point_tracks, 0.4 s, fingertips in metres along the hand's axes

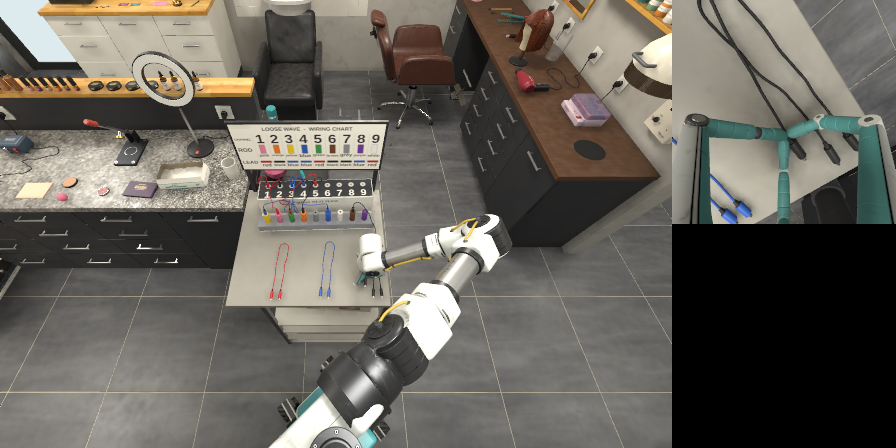R 121 232 1244, 0 53 85, 36 79 -50, 0, tips 0 -1 165, 8 7 166, -7 4 165. Base. Head -42 57. Camera 2044, 0 -53 -85
0: (365.6, 265.7, 1.142)
1: (362.3, 275.0, 1.249)
2: (364.2, 279.1, 1.239)
3 thumb: (0.000, -0.001, 0.165)
4 index: (0.008, 0.007, 0.166)
5 middle: (-0.007, 0.004, 0.165)
base: (0.000, 0.000, 0.000)
head: (-0.725, 1.003)

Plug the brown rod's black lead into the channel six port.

0: (366.0, 251.7, 1.101)
1: (361.6, 255.9, 1.218)
2: (363.5, 260.3, 1.212)
3 thumb: (0.000, 0.007, 0.161)
4 index: (-0.003, -0.001, 0.159)
5 middle: (0.002, -0.001, 0.160)
head: (-0.723, 1.003)
